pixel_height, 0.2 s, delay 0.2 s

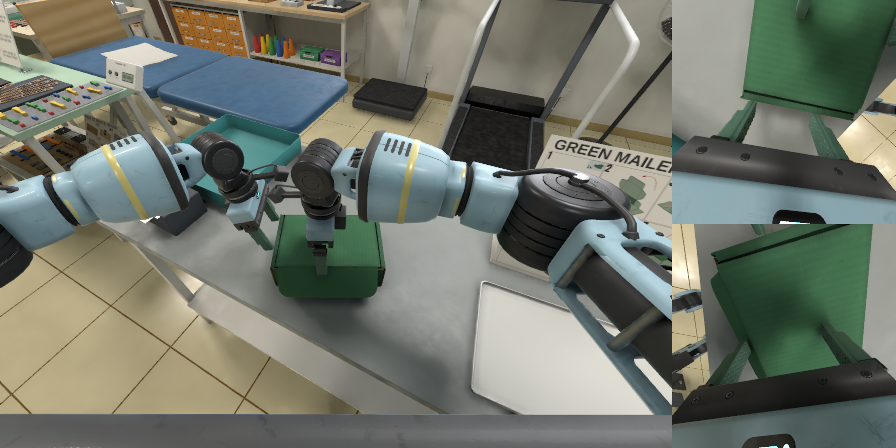R -27 465 343, -1 100 1, 2 -1 100, 101. L -149 471 393, 26 97 0, -2 1 -100, 75. Base. Head 0 49. Camera 555, 0 75 66, 100 0 0

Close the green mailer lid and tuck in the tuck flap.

R322240118498500500499 L264219117500500500500 E499500
